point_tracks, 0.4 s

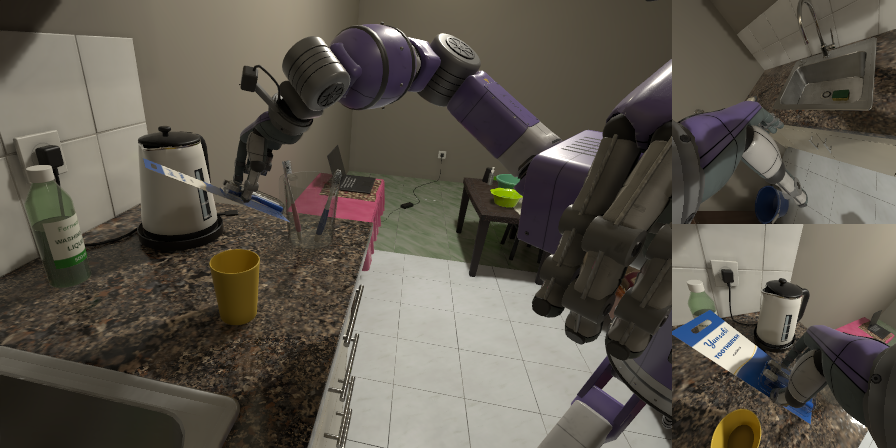R -152 -58 609, -34 91 23, -45 -37 81, 23, tips 15 20 124, 16 72 126, 6 44 63, -10 43 56. L 158 25 210, -5 91 42, 84 -19 51, 96, tips 15 12 123, 21 -106 124, 4 -106 125, -13 -107 122. Camera 396, 5 -91 -42
0: (263.5, 115.1, 0.582)
1: (245.0, 191.3, 0.592)
2: (238.4, 183.6, 0.627)
3: (0.015, 0.020, 0.124)
4: (0.016, 0.072, 0.126)
5: (0.006, 0.044, 0.063)
6: (-0.010, 0.043, 0.056)
10: (720.7, 27.1, 0.159)
11: (658.8, 245.2, 0.240)
12: (563.8, 299.6, 0.180)
13: (0.015, 0.012, 0.123)
14: (0.021, -0.106, 0.124)
15: (0.004, -0.106, 0.125)
16: (-0.013, -0.107, 0.122)

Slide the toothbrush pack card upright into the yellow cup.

0: (279.2, 111.3, 0.578)
1: (243.0, 180.1, 0.561)
2: (234.2, 175.4, 0.579)
3: (0.016, 0.039, 0.119)
4: (0.018, 0.051, 0.120)
10: (720.2, 27.1, 0.160)
11: (658.7, 245.3, 0.240)
12: (563.5, 299.6, 0.180)
